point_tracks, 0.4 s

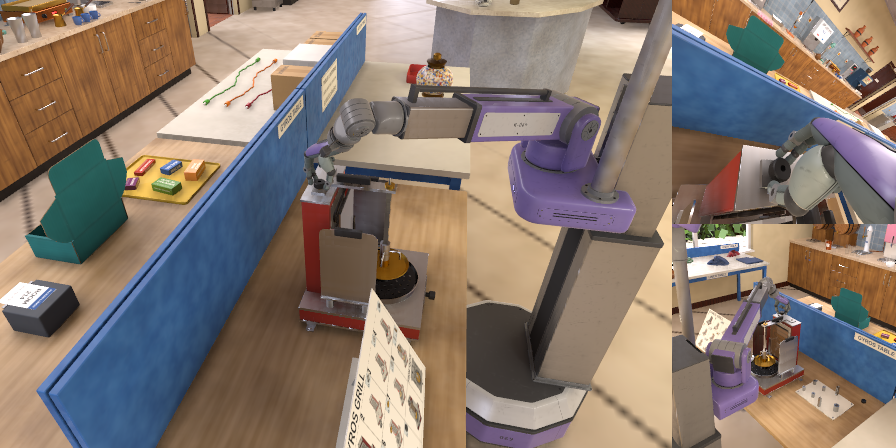R -42 -106 1172, 1 81 59, -73 -40 56, 31, tips 14 24 122, 24 70 123, 5 70 123, -8 27 66, -17 31 57. Base. Camera 1021, -1 -81 -59
0: (316.6, 138.0, 1.101)
1: (325.5, 184.8, 1.157)
2: (311.3, 177.8, 1.186)
3: (0.014, 0.024, 0.122)
4: (0.024, 0.070, 0.123)
5: (0.005, 0.070, 0.123)
6: (-0.008, 0.027, 0.066)
7: (-0.017, 0.031, 0.057)
base: (0.000, 0.000, 0.000)

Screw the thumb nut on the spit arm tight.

0: (317.2, 137.6, 1.100)
1: (329.0, 180.1, 1.174)
2: (308.3, 181.8, 1.168)
3: (0.014, 0.023, 0.122)
4: (0.024, 0.071, 0.123)
5: (0.006, 0.072, 0.123)
6: (-0.009, 0.029, 0.073)
7: (-0.018, 0.032, 0.066)
